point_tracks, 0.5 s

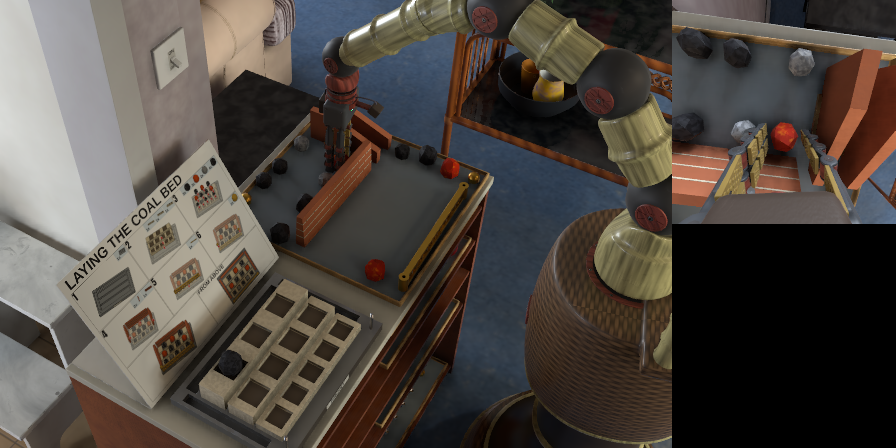R 11 -153 1952, -1 68 73, 36 -68 64, 54. Base. Camera 1369, 1 -68 -73
0: (340.3, 115.3, 1.865)
1: (333.8, 166.2, 1.929)
2: (345.3, 145.9, 1.976)
base: (0.000, 0.000, 0.000)

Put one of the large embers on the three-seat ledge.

0: (340.3, 115.5, 1.865)
1: (337.0, 160.8, 1.942)
2: (342.3, 151.6, 1.964)
